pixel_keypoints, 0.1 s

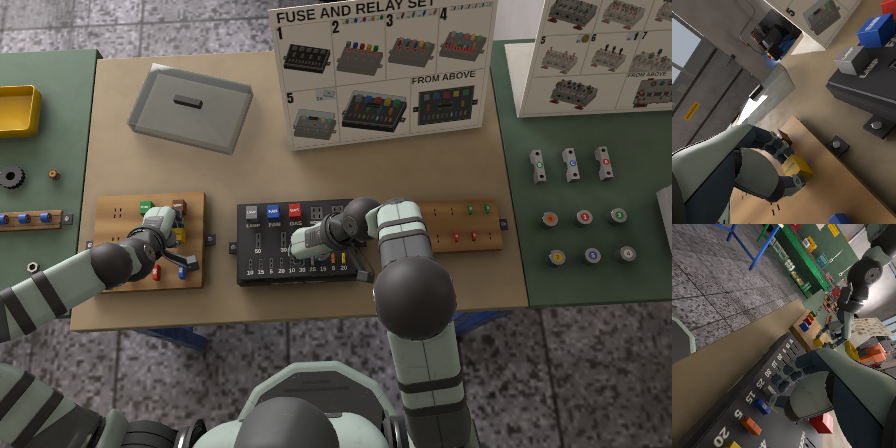R -46 65 1003, 2 31 95, -100 7 0, 11, tips 13 28 104, 20 52 105, 5 51 105, -8 34 55. L -313 19 1034, 2 31 95, 5 95 -31, 22, tips 13 -22 104, 19 -56 105, 5 -56 105, -8 -34 52. Base. Camera 1897, -1 -31 -95

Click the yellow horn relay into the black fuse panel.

R476515480490541483471543482t500498500i500501500m500501500r500500500 L316478481337519486338499481t501488497i499505498m500506498r500500498 B500500500
